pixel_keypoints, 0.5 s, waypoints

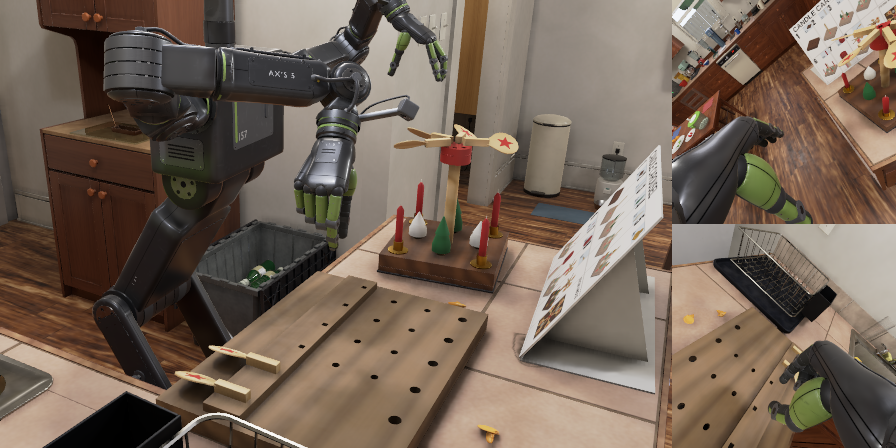R 3 16 964, 4 93 35, -30 35 -89, 14, tips 15 26 125, 15 68 126, 6 43 74, -10 40 66, -21 39 60. L 187 -355 1565, -3 93 37, -91 -18 37, 96, tips 15 12 123, 21 -106 124, 4 -106 125, -13 -107 122, -28 -104 102. Base. Camera 563, 3 -93 -37

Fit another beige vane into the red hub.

R430541408438653417423674412t500500500i500500500m500500500r500500500l500500500 L582196500 B500500500
